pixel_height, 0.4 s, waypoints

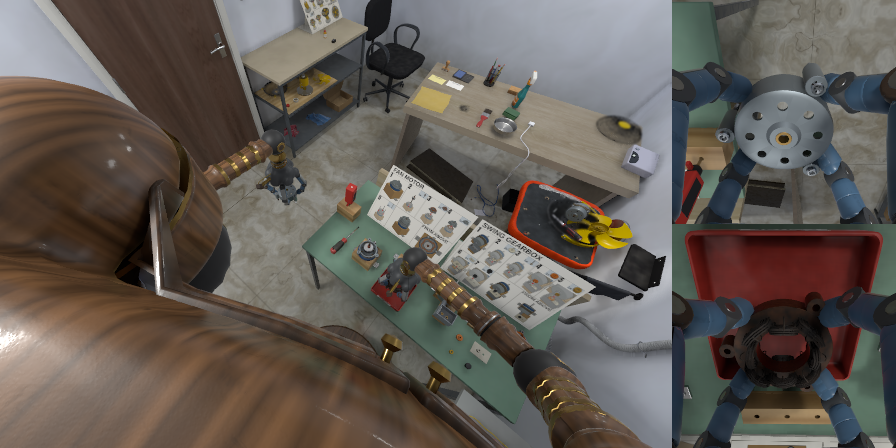R 268 1080 301, 0 100 -1, -8 1 100, 75, tips 0 -48 179, 48 2 178, 1 47 177, -47 -1 178. L -214 891 652, 0 100 0, -100 0 -7, 75, tips 0 49 177, 48 -1 178, 0 -46 178, -46 5 176. Base. Camera 1137, 0 88 48, 100 0 0

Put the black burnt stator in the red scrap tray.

R395283035501500500485t500520493i486490495m492488496r527498489 L286191247500500500485t500487496i470502488m500527489r518489494 B500500500
